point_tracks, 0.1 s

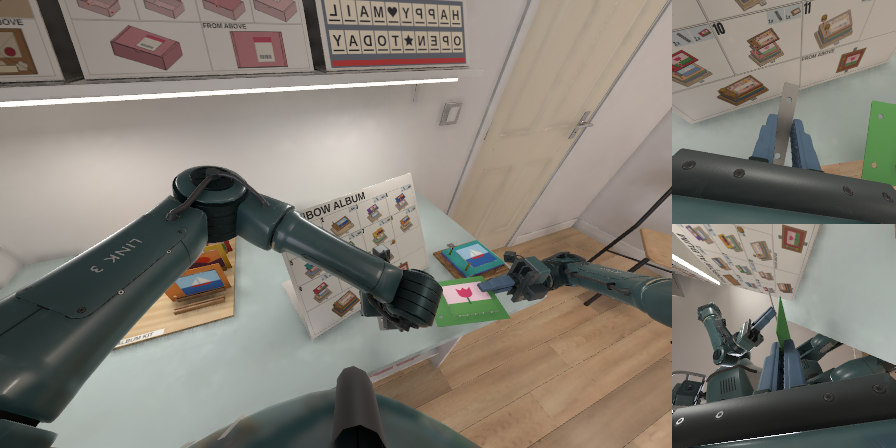R 349 152 528, -98 21 -1, 16 76 63, 4. L 98 177 497, -4 37 93, 100 -2 4, 18. Base. Head 4 39. Camera 556, 0 -78 -63
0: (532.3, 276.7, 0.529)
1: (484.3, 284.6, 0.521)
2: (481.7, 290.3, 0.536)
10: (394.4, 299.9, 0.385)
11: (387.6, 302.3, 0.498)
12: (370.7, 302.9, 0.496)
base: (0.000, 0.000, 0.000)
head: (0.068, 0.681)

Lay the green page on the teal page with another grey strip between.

0: (532.4, 276.7, 0.529)
1: (484.1, 285.0, 0.522)
2: (481.9, 289.9, 0.535)
10: (394.4, 300.0, 0.385)
11: (385.5, 302.4, 0.497)
12: (372.8, 302.8, 0.496)
base: (0.010, -0.031, 0.024)
head: (0.068, 0.678)
